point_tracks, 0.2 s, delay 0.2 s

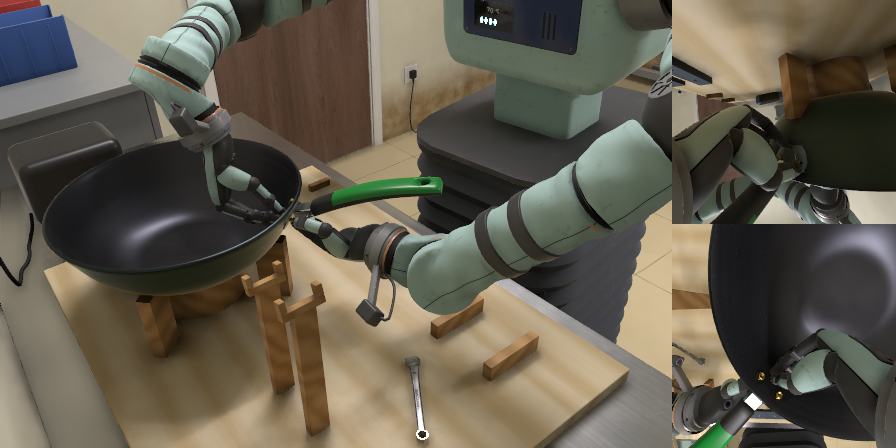R -74 -15 737, 89 45 6, -40 72 57, 0, tips 11 38 103, 18 44 105, 4 44 105. L -55 -7 739, -88 -47 -6, 11 -10 -99, 1, tips 16 -29 90, 15 -47 92, 6 -38 54. Base. Camera 1397, -7 -83 -56
0: (186.8, 166.8, 0.730)
1: (277.9, 204.9, 0.731)
2: (272.4, 216.8, 0.742)
3: (0.011, 0.038, 0.103)
4: (0.018, 0.044, 0.105)
5: (0.004, 0.044, 0.105)
10: (375.9, 262.0, 0.746)
11: (291.0, 216.0, 0.729)
12: (290.3, 217.9, 0.749)
13: (0.016, -0.029, 0.090)
14: (0.015, -0.047, 0.092)
15: (0.006, -0.038, 0.054)
base: (0.000, 0.000, 0.000)

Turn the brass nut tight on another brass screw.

0: (188.8, 167.9, 0.730)
1: (279.8, 206.0, 0.731)
2: (274.3, 217.8, 0.743)
3: (0.013, 0.041, 0.102)
4: (0.017, 0.041, 0.104)
5: (0.004, 0.043, 0.105)
10: (379.7, 252.7, 0.740)
11: (286.7, 222.3, 0.726)
12: (292.4, 211.4, 0.751)
13: (0.016, -0.024, 0.091)
14: (0.014, -0.052, 0.092)
15: (0.006, -0.038, 0.053)
